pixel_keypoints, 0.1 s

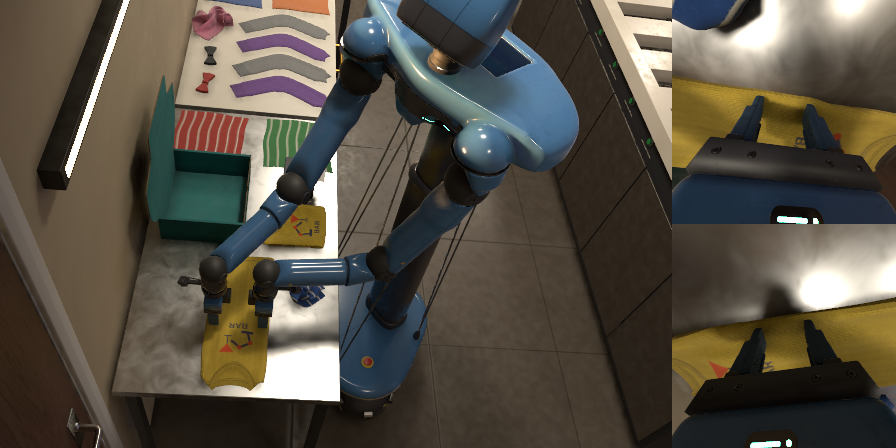R -354 257 1816, -14 60 79, 0 -79 61, 55. L -214 268 1832, -13 61 78, 0 79 -61, 55. Base. Camera 1653, 13 -60 -79

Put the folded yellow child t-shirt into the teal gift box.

R378599503378648503380614503 L429604502426652502428618502
